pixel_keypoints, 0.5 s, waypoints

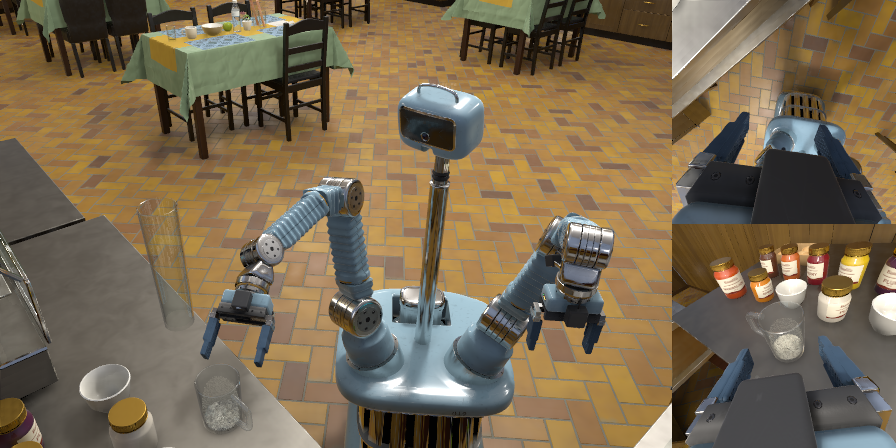R -195 246 1034, -18 83 -53, -98 -10 17, 94. L 425 226 1047, 0 85 52, -100 -5 8, 94. Camera 843, 0 -85 -52

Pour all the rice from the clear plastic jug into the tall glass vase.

R408631484420726482362712482 L735602500690672500751678500
